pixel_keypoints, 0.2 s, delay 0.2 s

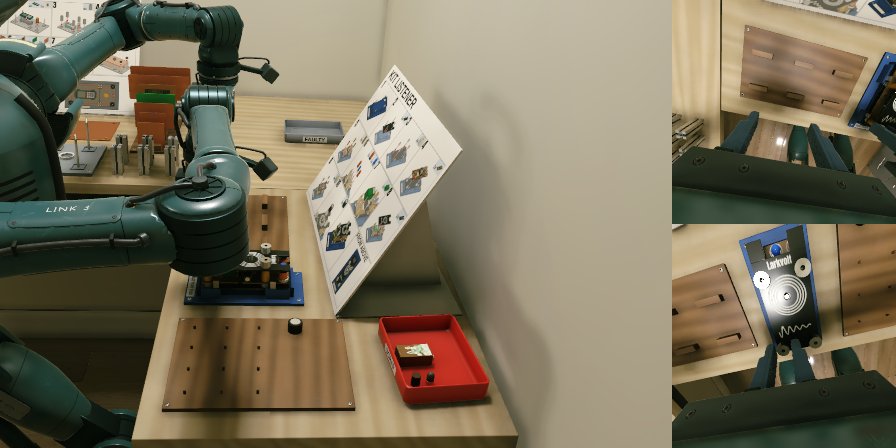R -190 27 1050, -7 88 46, 6 47 -88, 21. L -200 -126 1199, -7 88 46, 8 46 -88, 68. Base. Camera 584, 7 -89 -46

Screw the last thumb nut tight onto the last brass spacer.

R372416501363520491384532509 L383286500 B500500500
